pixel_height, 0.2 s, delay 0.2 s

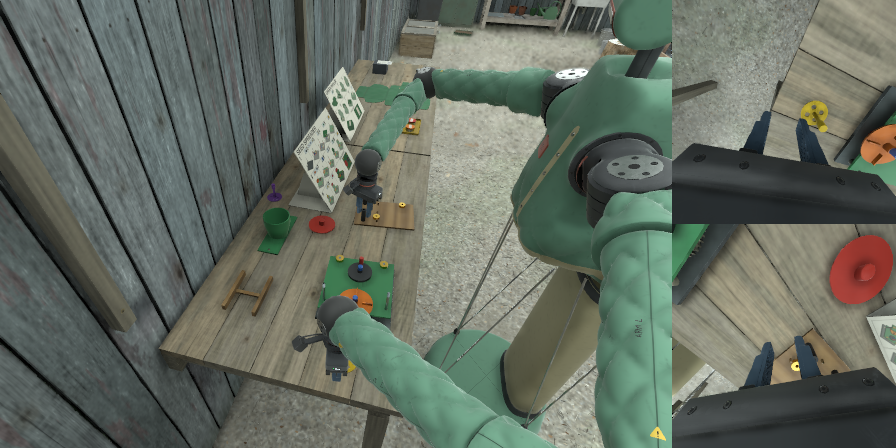R 115 828 1022, 0 100 0, -78 0 62, 30. L 15 822 420, 0 100 1, 6 -1 100, 36. Base. Camera 944, 1 66 75, 100 -2 0

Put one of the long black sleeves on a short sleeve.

R364201107500500500500 L336366121
